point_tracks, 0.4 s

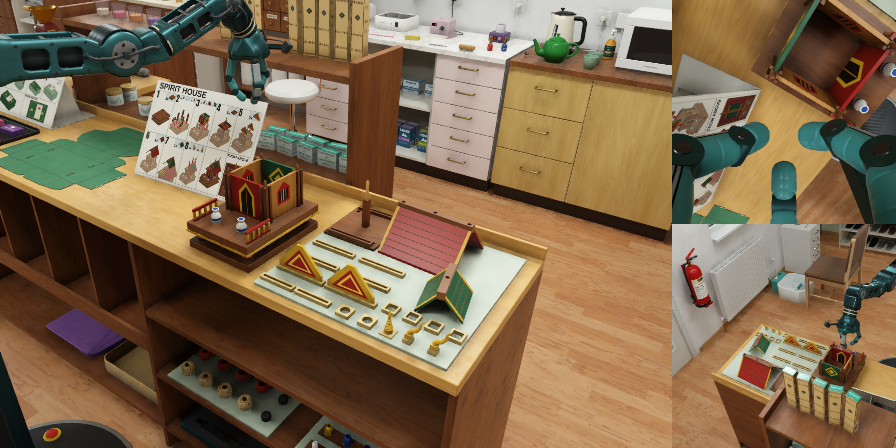R -208 -314 1412, -2 87 50, -56 40 -72, 24, tips 0 -21 153, 18 10 153, -18 10 152. Base. Camera 1627, 2 -87 -50
0: (247.6, 44.5, 1.353)
1: (256.2, 92.4, 1.428)
2: (244.1, 96.8, 1.396)
3: (0.000, -0.021, 0.153)
4: (0.018, 0.010, 0.153)
5: (-0.018, 0.010, 0.152)
base: (0.000, 0.000, 0.000)

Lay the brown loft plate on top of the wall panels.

0: (247.6, 44.8, 1.353)
1: (256.3, 92.7, 1.428)
2: (244.2, 97.0, 1.397)
5: (-0.017, 0.010, 0.152)
base: (0.008, 0.000, -0.012)
